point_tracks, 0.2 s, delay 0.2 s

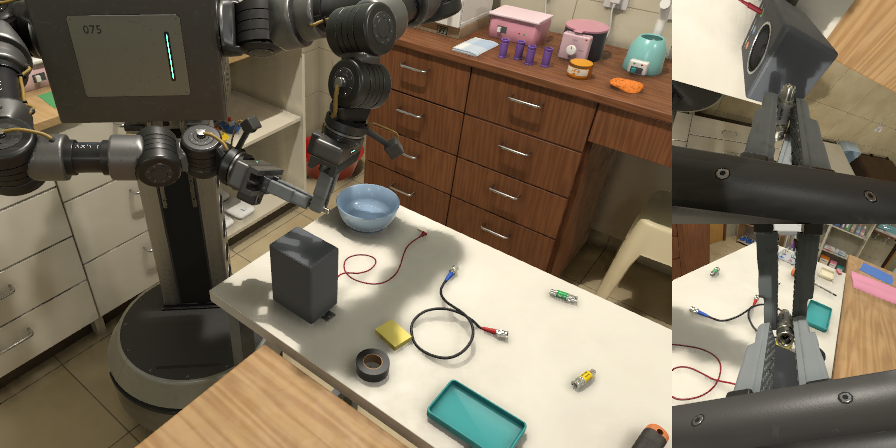R -53 -40 963, 88 42 -21, -27 10 -96, 17. L -27 -36 953, -30 85 44, -36 33 -87, 13. Camera 1571, 2 -80 -60
0: (243.8, 170.9, 0.988)
1: (307.4, 198.6, 0.981)
2: (300.3, 200.0, 0.945)
10: (340.9, 136.3, 0.900)
11: (315.1, 204.5, 0.939)
12: (322.7, 198.7, 0.968)

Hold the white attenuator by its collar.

0: (243.7, 171.0, 0.988)
1: (305.7, 199.0, 0.973)
2: (301.9, 199.7, 0.953)
10: (341.2, 136.1, 0.900)
11: (312.9, 206.2, 0.929)
12: (325.2, 196.7, 0.977)
